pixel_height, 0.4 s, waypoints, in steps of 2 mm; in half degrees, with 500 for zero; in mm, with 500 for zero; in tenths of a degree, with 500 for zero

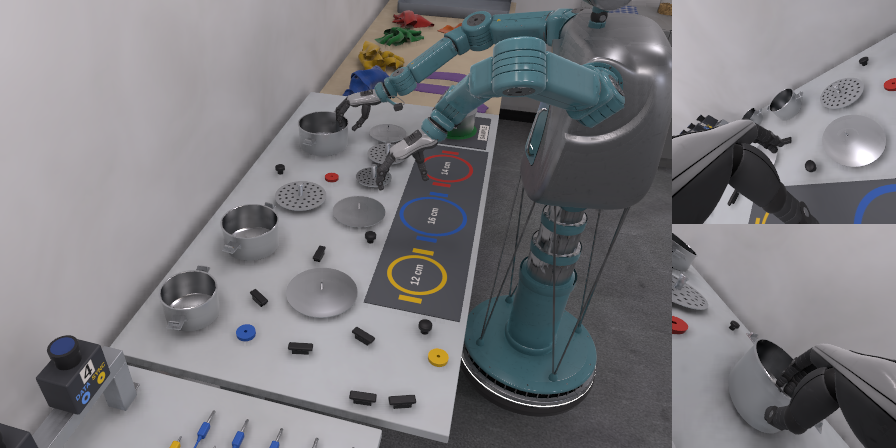R 39 871 1700, -37 93 0, -93 -37 1, 29, tips 15 25 124, 21 69 125, 4 69 125. L 164 771 1211, -1 100 0, 97 0 25, 96, tips 15 12 123, 21 -106 124, 4 -106 125. Base. Camera 1796, 0 60 80, 100 0 0

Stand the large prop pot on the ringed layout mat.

R347127456500500501501t500500500i500500500m500500500 L402179513
